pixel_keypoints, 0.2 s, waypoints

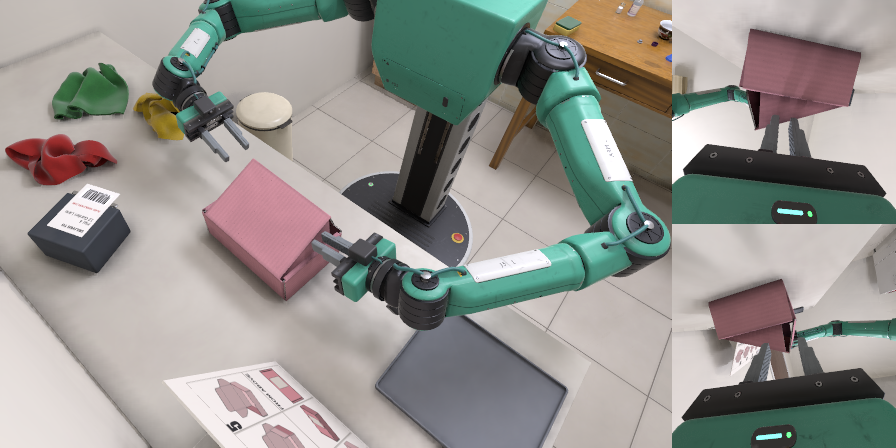R -213 -157 889, 66 75 -12, 72 -57 40, 40. L -22 34 755, -74 -38 56, -66 57 -49, 15. Base. Camera 737, 6 -61 -79

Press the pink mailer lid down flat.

R355299472370380479395368492 L530534460476509485483498475 B500500500
